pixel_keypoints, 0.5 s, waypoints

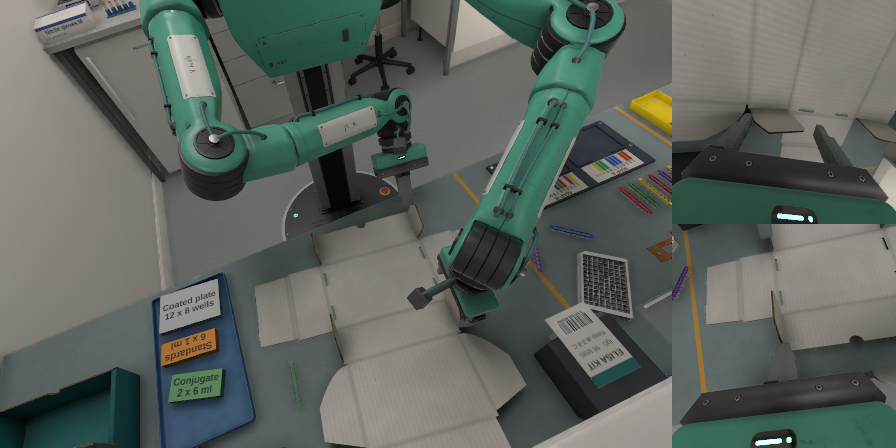R 161 -51 791, 25 90 34, -96 28 -2, 0. L 217 130 640, 11 43 90, -26 -86 44, 91. Base. Camera 689, -14 -56 -81

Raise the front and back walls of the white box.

R565396456582477432573481432 L626541493604548482619603510 B500500500
